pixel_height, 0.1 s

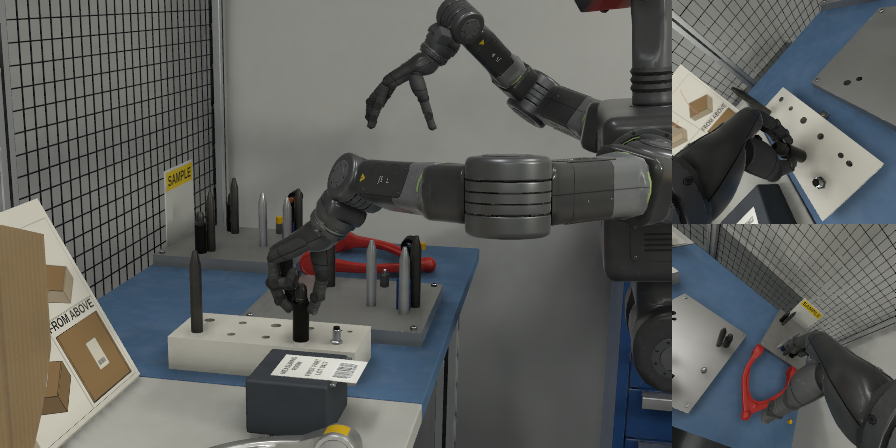R 127 247 1892, 0 100 0, -97 0 23, 96, tips 15 -12 123, 21 106 124, 4 106 125, -13 107 122, -28 104 102. L -51 453 1404, 0 100 1, 88 0 -47, 20, tips 15 -27 125, 24 -61 126, 6 -63 125, -10 -41 66, -21 -39 59. Base. Camera 562, 0 23 97, 100 0 0

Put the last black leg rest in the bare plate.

R401122315t500500500 L300302109500500500483t501482495i499506497m499509497r500500497l500500498 B500500500
